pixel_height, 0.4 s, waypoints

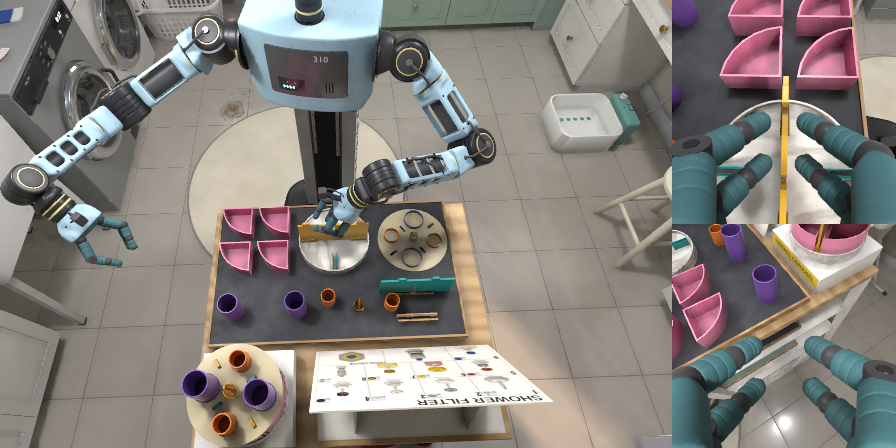R -484 819 370, 61 71 -35, -50 0 -87, 30, tips 19 -23 131, 19 23 131, -19 23 131, -19 -23 131. L -45 904 488, -60 80 -4, -5 2 100, 18, tips 19 17 131, 19 -17 131, -19 -17 131, -19 17 131. Base. Camera 1034, -1 88 47, 100 1 0

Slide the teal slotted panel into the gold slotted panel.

R121252215500500500499t500501500i500500500m500500500r500500500 L314224185499486512501t500500500i500500500m500500500r500500500 B500500500
